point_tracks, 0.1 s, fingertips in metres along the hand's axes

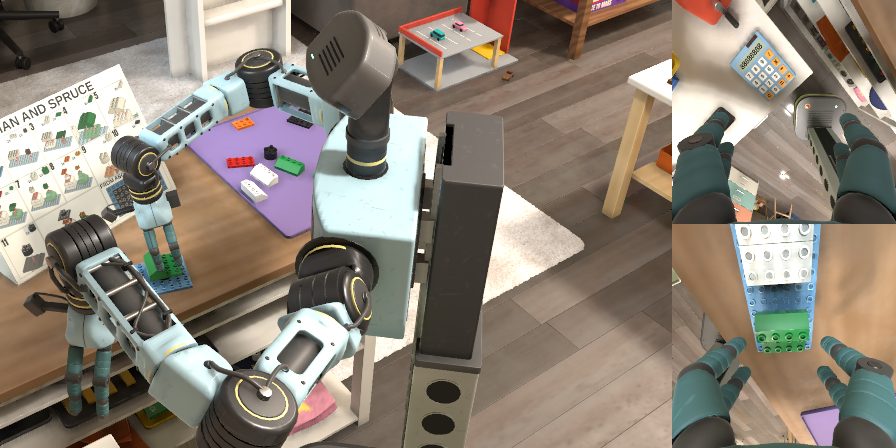R -335 44 1757, 10 73 67, -31 -62 72, 77, tips 19 -47 131, 19 46 131, -19 46 131, -19 -47 131. L -317 200 1237, -3 77 63, 14 -62 77, 112, tips 19 66 131, 19 -66 131, -19 -66 131, -19 66 131. Base. Camera 1231, 3 -78 -63
0: (148.6, 199.2, 1.677)
1: (167.7, 261.6, 1.722)
2: (159.4, 230.0, 1.792)
3 thumb: (0.019, -0.047, 0.131)
4 index: (0.019, 0.046, 0.131)
5 middle: (-0.019, 0.046, 0.131)
6 ring: (-0.019, -0.047, 0.131)
10: (92.3, 306.1, 1.161)
11: (119.7, 334.2, 1.287)
12: (87.7, 406.0, 1.186)
13 thumb: (0.019, 0.066, 0.131)
14 index: (0.019, -0.066, 0.131)
15 middle: (-0.019, -0.066, 0.131)
16 ring: (-0.019, 0.066, 0.131)
base: (0.000, 0.000, 0.000)

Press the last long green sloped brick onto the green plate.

0: (162.7, 178.9, 1.696)
1: (175.0, 243.1, 1.736)
2: (178.1, 211.4, 1.811)
4 index: (0.019, 0.047, 0.131)
5 middle: (-0.019, 0.047, 0.131)
10: (92.7, 305.7, 1.161)
11: (119.9, 334.0, 1.287)
12: (87.9, 405.6, 1.186)
